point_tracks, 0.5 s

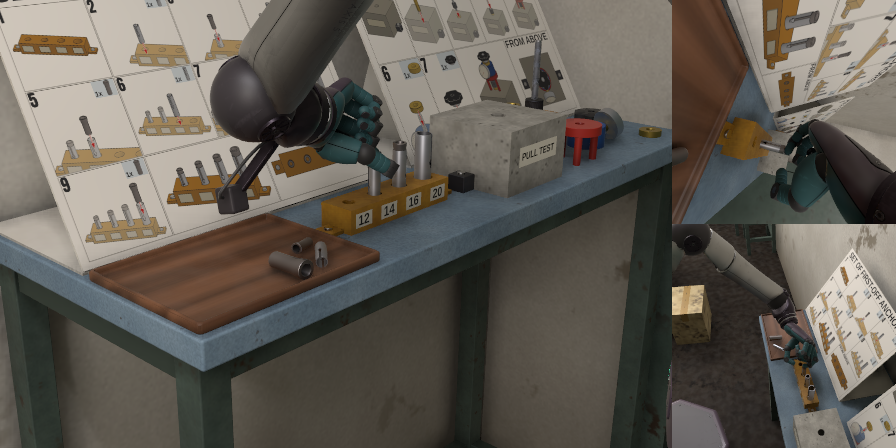R 57 -68 1041, 82 37 44, -29 -40 87, 12, tips 17 28 106, 17 66 108, 6 43 74, -10 40 66, -22 39 60. Camera 364, 0 -94 -34
0: (294.6, 114.3, 0.988)
1: (392.8, 165.5, 1.027)
2: (382.9, 155.5, 1.055)
3: (0.017, 0.028, 0.106)
4: (0.017, 0.066, 0.108)
5: (0.006, 0.043, 0.074)
6: (-0.010, 0.040, 0.066)
7: (-0.022, 0.039, 0.060)

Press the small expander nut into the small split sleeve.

0: (287.8, 114.3, 0.981)
1: (386.4, 170.2, 1.016)
2: (375.8, 158.3, 1.048)
3: (0.017, 0.025, 0.106)
4: (0.017, 0.070, 0.107)
5: (0.007, 0.043, 0.074)
7: (-0.021, 0.039, 0.060)
